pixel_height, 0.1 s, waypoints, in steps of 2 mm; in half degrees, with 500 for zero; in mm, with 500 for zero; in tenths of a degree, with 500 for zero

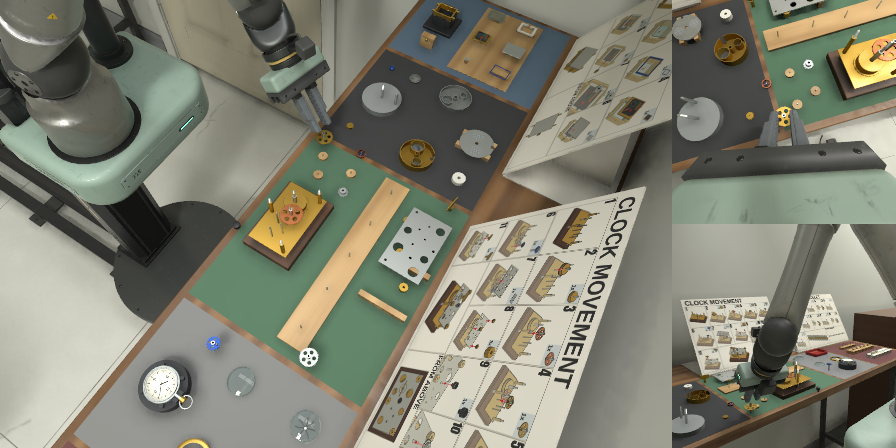R -23 683 560, 43 80 -42, -70 0 -72, 16. Base. Camera 1586, 1 89 46, 100 -1 0

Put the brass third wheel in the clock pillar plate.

R320124449499500500499 B500500500
